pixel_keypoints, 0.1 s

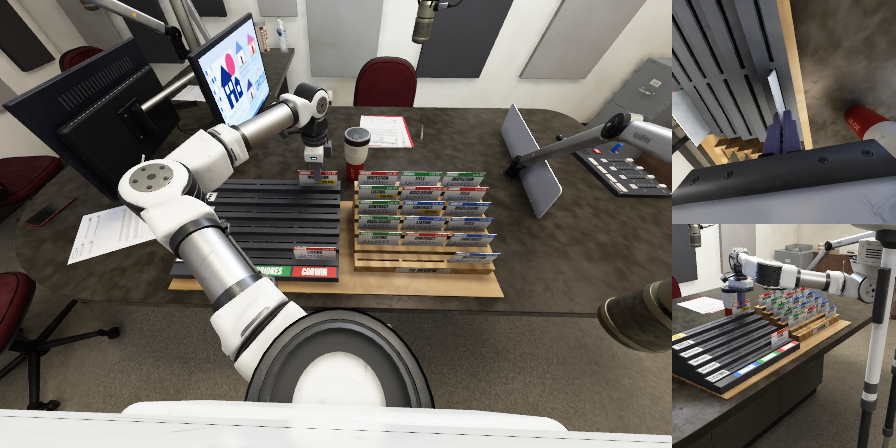R -56 -150 698, 1 61 79, 3 -79 61, 1. Base. Head 2 52. Camera 634, 0 -61 -79

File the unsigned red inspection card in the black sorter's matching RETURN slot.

R478376503480435491481421513 B500500500
